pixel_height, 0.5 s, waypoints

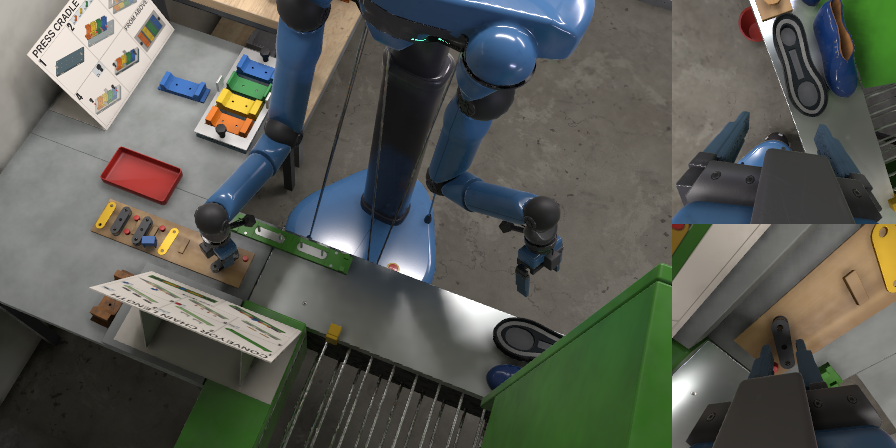R -238 1541 642, 0 100 0, -63 0 77, 34. L 531 1395 538, 23 93 -29, -79 0 -61, 94. Base. Camera 1589, 3 90 43, 100 -4 0

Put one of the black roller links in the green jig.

R224259022500500500500 L537276195 B500500500
